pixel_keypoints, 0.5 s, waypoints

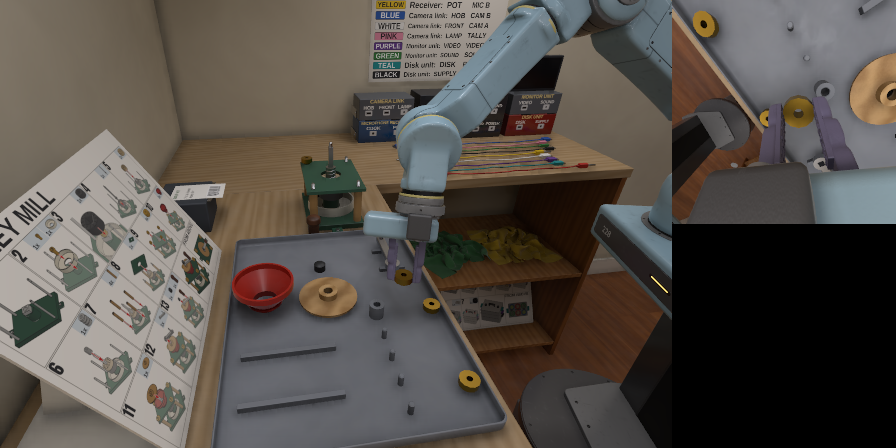R 115 74 570, -7 98 17, -98 -10 17, 25. Camera 451, 0 -86 -50

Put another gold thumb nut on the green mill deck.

R526363697521466690503458706
